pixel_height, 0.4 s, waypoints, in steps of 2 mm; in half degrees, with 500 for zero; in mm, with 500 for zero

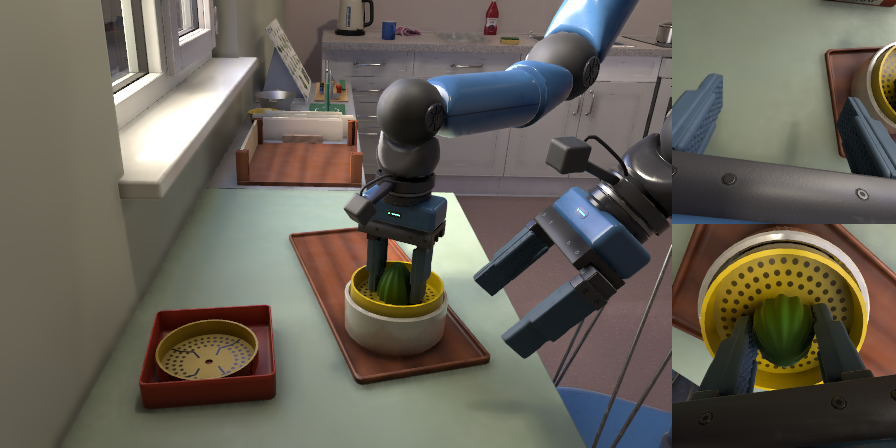R 86 374 647, 0 100 0, -87 0 49, 47. L 166 292 469, -67 74 -1, -2 0 100, 94. Camera 1150, 1 41 91, 100 -2 0

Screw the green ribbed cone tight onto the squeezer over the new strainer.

R396284388500500500512 L504306429
